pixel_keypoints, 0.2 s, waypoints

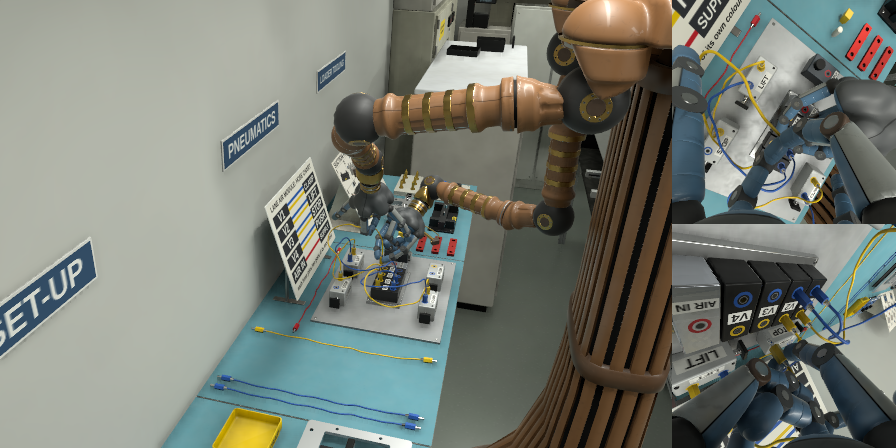R 147 101 1956, -59 78 -23, -43 -54 -73, 0, tips 0 29 136, 13 0 179, 0 -24 91, -14 0 180. L 114 12 1925, 8 66 75, 41 -71 58, 0, tips 0 7 164, 128 0 172, 0 -7 163, -116 0 177. Base. Camera 1071, 2 -90 -44

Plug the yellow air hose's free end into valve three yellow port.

R568504500548551500544546500t500508482i482500489m500502512r518500489 L532469500t500479479i501500500m500531468r500500500 B500500500
